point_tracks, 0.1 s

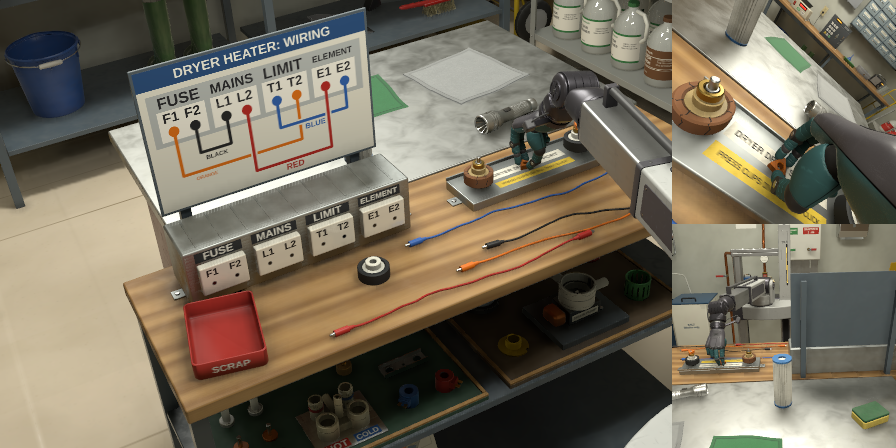R 384 -124 1819, 9 82 56, -43 -48 77, 15, tips 16 38 118, 23 67 122, 6 67 121, -8 31 75, -17 31 67. Base. Camera 1000, -9 -82 -57
0: (528.5, 107.7, 1.752)
1: (531.7, 165.0, 1.806)
2: (521.5, 157.6, 1.833)
3: (0.016, 0.038, 0.118)
4: (0.023, 0.067, 0.122)
5: (0.006, 0.067, 0.121)
6: (-0.008, 0.031, 0.075)
7: (-0.017, 0.031, 0.067)
base: (0.000, 0.000, 0.000)

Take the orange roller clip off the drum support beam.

0: (528.5, 103.4, 1.747)
1: (529.5, 159.3, 1.807)
2: (523.6, 155.1, 1.822)
3: (0.017, 0.044, 0.117)
4: (0.023, 0.062, 0.122)
5: (0.006, 0.063, 0.121)
6: (-0.008, 0.030, 0.071)
7: (-0.016, 0.030, 0.063)
